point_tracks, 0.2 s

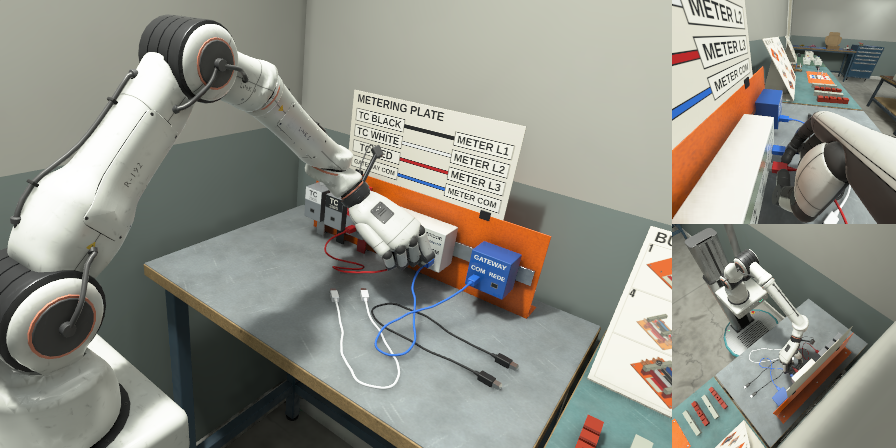R 168 80 1090, 32 67 67, 64 37 -67, 2, tips 23 49 154, 26 81 157, 9 64 89, -14 61 79, -31 60 72. Base. Camera 596, 8 -90 -42
0: (397.5, 223.2, 1.010)
1: (406.4, 257.0, 1.098)
2: (413.6, 261.0, 1.083)
3: (0.023, 0.049, 0.154)
4: (0.026, 0.081, 0.157)
5: (0.009, 0.064, 0.089)
6: (-0.014, 0.061, 0.079)
7: (-0.031, 0.060, 0.072)
base: (0.000, 0.000, 0.000)

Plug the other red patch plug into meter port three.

0: (396.9, 223.6, 1.009)
1: (406.1, 258.3, 1.095)
2: (412.8, 261.9, 1.082)
3: (0.025, 0.055, 0.152)
4: (0.027, 0.077, 0.153)
5: (0.009, 0.063, 0.095)
6: (-0.014, 0.060, 0.083)
7: (-0.030, 0.058, 0.075)
